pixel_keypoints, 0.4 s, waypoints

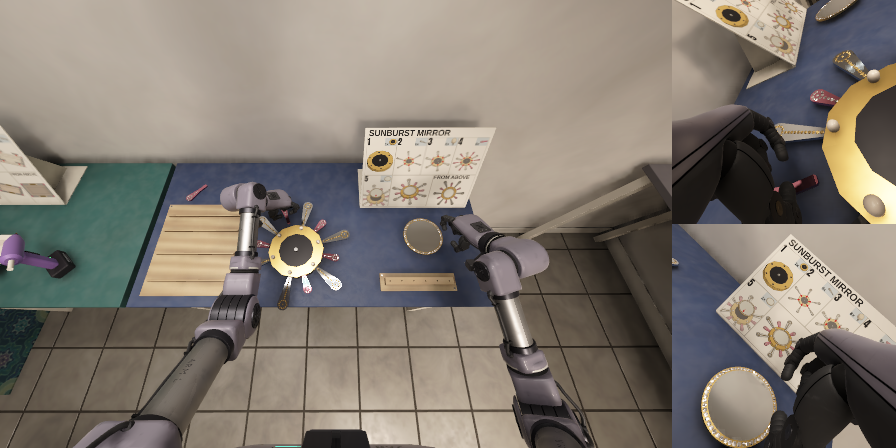R 350 37 697, -4 29 96, -25 -93 27, 20, tips 16 22 108, 23 71 109, 5 43 74, -11 40 66, -27 38 60. L -188 -35 842, 0 40 91, -85 48 -22, 12, tips 16 -27 108, 23 -65 110, 5 -43 74, -11 -40 66, -27 -38 59. Base. Head 0 66. Camera 786, 0 -41 -91

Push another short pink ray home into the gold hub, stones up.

R634500500612524502609509498t500500501i500500500m500500500r500501499l500500500 L440456476445485479452479479t500501500i500499500m500500500r500500500l500500500 B500500500
